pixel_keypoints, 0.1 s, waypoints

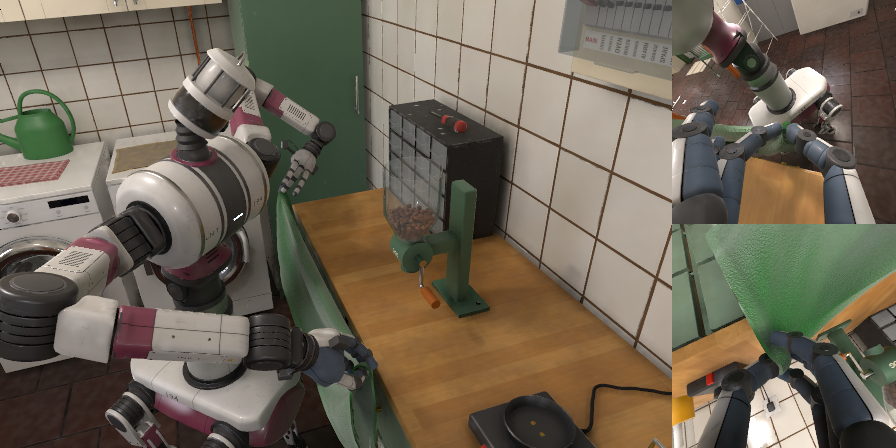R 47 262 915, 65 35 67, -23 -75 62, 0, tips 0 -4 145, 23 -6 143, 0 13 149, -23 -6 143. L -169 -111 1601, -54 80 -24, -38 2 93, 2, tips 0 11 144, 23 -78 145, 0 -9 146, -23 -78 145. Camera 1640, -6 -87 -49

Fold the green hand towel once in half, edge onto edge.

R494691503539715502535700502t500514492i500500500m500485494r500500500 L473399497454445499455444505t500493498i500501500m500512495r500498500
